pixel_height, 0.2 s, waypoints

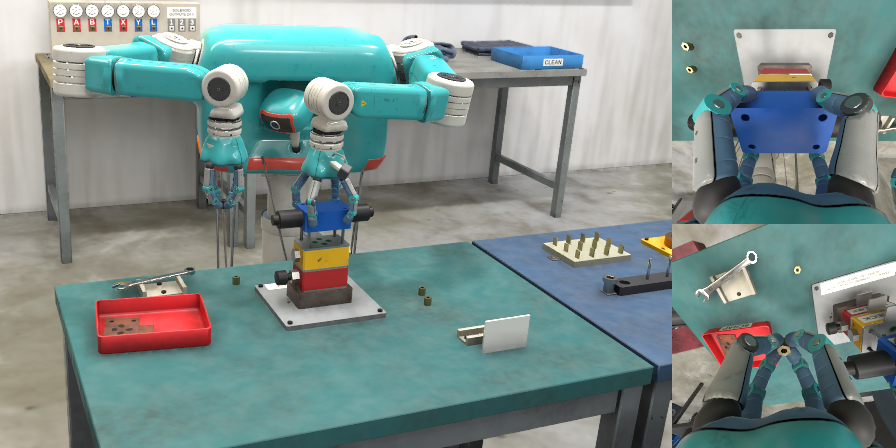R -180 512 1524, -1 100 0, 79 1 -61, 7, tips 0 -10 122, 11 0 123, 0 11 123, -12 0 123. L 4 526 1524, 0 100 1, -38 1 -92, 76, tips 0 46 122, 46 0 123, 0 -44 123, -43 0 123. Base. Camera 707, 2 34 94, 100 -5 0

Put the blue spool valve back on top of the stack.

R222200195500500500493t500513492i481499488m500482489r519499488 L322221165500500500485t500463487i448498476m502550474r550498475 B500500500
